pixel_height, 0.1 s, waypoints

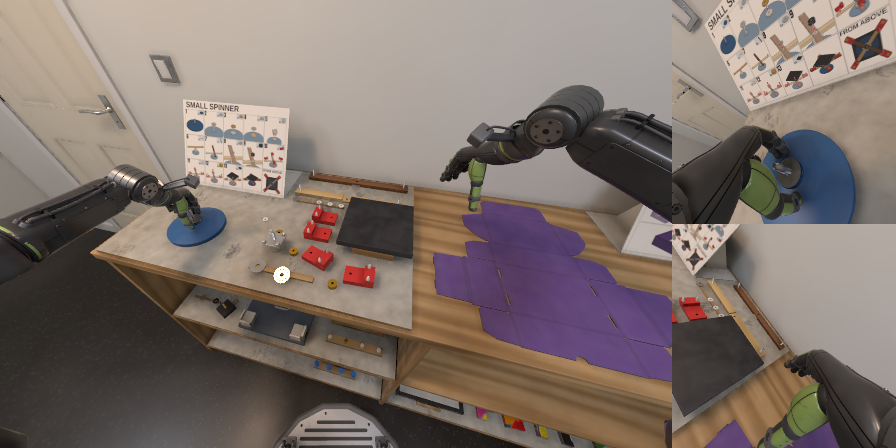R 287 305 434, 0 100 0, -16 0 99, 96, tips 15 -12 123, 21 106 124, 4 106 125, -13 107 122, -28 104 102. L -440 462 511, 2 100 1, 27 0 -96, 55, tips 15 -12 124, 24 -81 125, 7 -83 125, -10 -41 64, -21 -39 57. Base. Head 0 44. Camera 513, 0 69 72, 100 0 0

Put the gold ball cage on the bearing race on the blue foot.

R457189208501500500500t500500500i500500500m500500500r500500500l500500500 L189212073499500500499t500499500i500500500m500501500r500500501l500500502 B500500500 E501500
